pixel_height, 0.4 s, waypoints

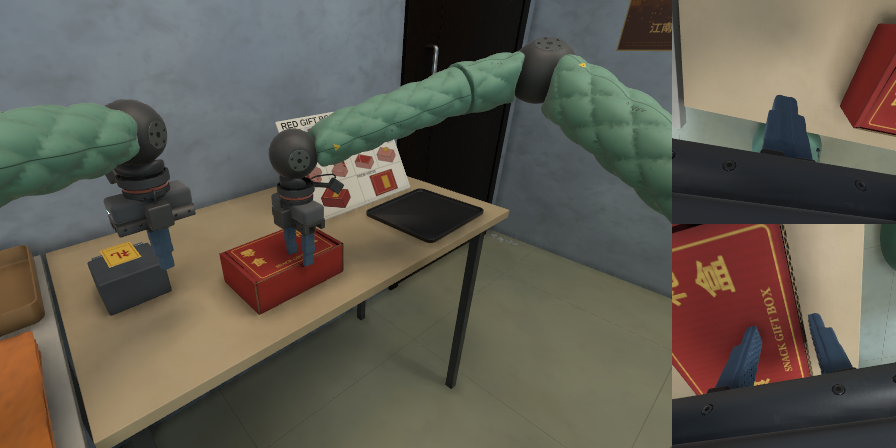R -80 400 645, -1 100 1, 66 1 -75, 47. L -283 327 512, -1 100 2, 75 0 66, 0. Base. Camera 485, -1 46 89, 100 2 0

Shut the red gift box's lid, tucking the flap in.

R302237119499500500500 L172257156483474501500 B500500499
